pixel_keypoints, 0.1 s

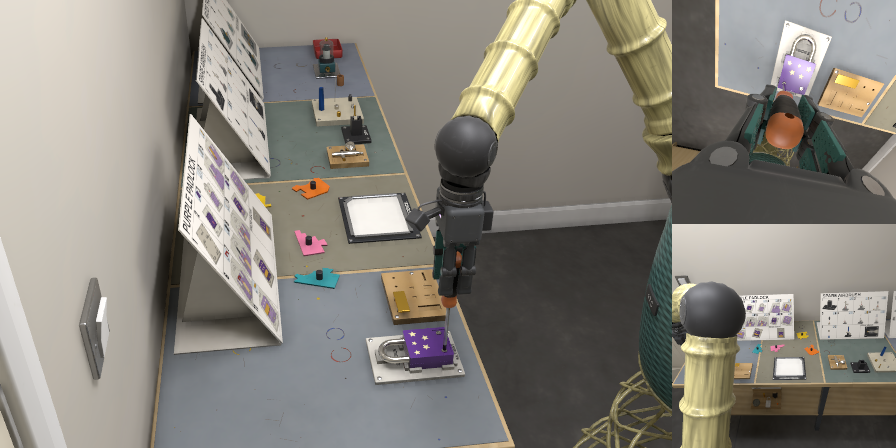R 185 83 1188, 0 83 55, -10 -55 83, 31. Base. Camera 930, -1 -83 -56

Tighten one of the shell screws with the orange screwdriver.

R620485500611591505617568496
